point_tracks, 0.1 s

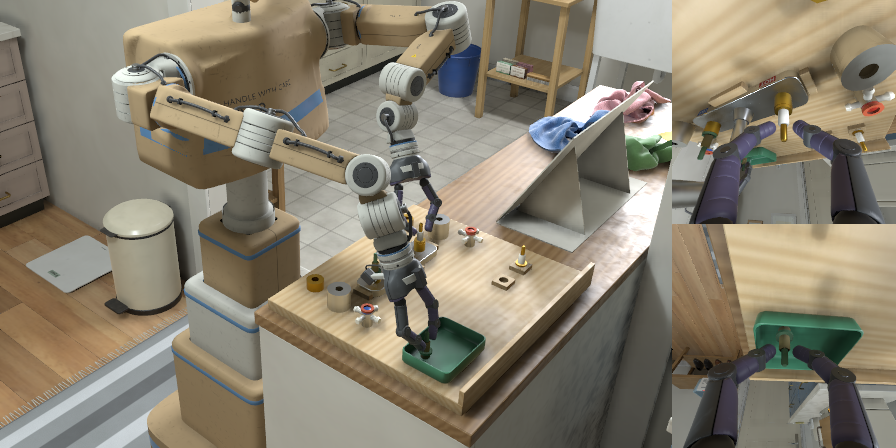R 156 198 1378, 34 90 28, 60 -43 67, 19, tips 0 -17 146, 0 18 147. L 175 6 1649, 20 98 3, 92 -20 34, 19, tips 0 18 146, 0 -17 147. Base. Camera 960, 0 -85 -52
0: (402.6, 275.8, 1.344)
1: (418.6, 342.5, 1.365)
2: (430.3, 330.7, 1.390)
3: (0.000, -0.017, 0.146)
4: (0.000, 0.018, 0.147)
10: (407.5, 169.3, 1.646)
11: (427.3, 223.9, 1.656)
12: (410.9, 227.7, 1.642)
13: (0.000, 0.018, 0.146)
14: (0.000, -0.017, 0.147)
base: (0.000, 0.000, 0.000)

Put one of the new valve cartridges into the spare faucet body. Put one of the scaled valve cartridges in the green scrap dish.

0: (400.0, 254.5, 1.334)
1: (413.2, 325.1, 1.347)
2: (431.2, 307.0, 1.388)
3: (0.000, -0.029, 0.146)
4: (0.000, 0.028, 0.147)
10: (413.1, 156.8, 1.626)
11: (437.6, 210.9, 1.641)
12: (412.2, 216.9, 1.620)
13: (0.000, 0.028, 0.146)
14: (0.000, -0.028, 0.147)
